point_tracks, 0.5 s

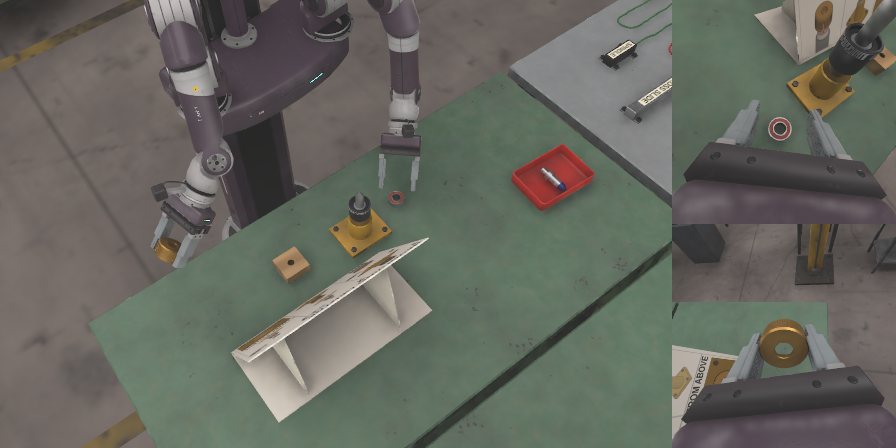R -337 57 1336, -46 84 29, -75 -54 38, 58. L 150 -95 1608, -7 99 15, -99 -9 11, 66. Base. Camera 1379, -5 -54 -84
0: (192.3, 200.7, 1.301)
1: (181.1, 261.9, 1.321)
2: (156.2, 240.4, 1.351)
10: (400.7, 134.3, 1.590)
11: (378.8, 182.4, 1.613)
12: (414.2, 185.3, 1.603)
base: (0.000, 0.000, 0.000)

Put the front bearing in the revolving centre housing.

0: (192.0, 200.3, 1.301)
1: (179.2, 260.1, 1.323)
2: (157.4, 241.3, 1.349)
10: (400.0, 135.4, 1.596)
11: (378.7, 183.6, 1.619)
12: (413.9, 186.1, 1.609)
